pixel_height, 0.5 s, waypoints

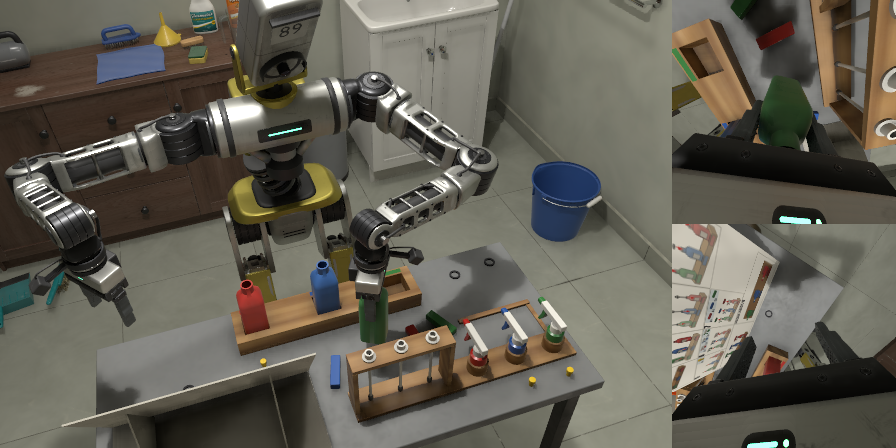R -469 822 708, 1 100 0, -84 1 54, 84. L 19 943 797, 0 100 -1, -22 -1 -98, 56. Base. Camera 1101, -4 67 74, 100 6 0

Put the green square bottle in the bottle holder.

R111308280500500500500 L388257178501587499491 B500500500
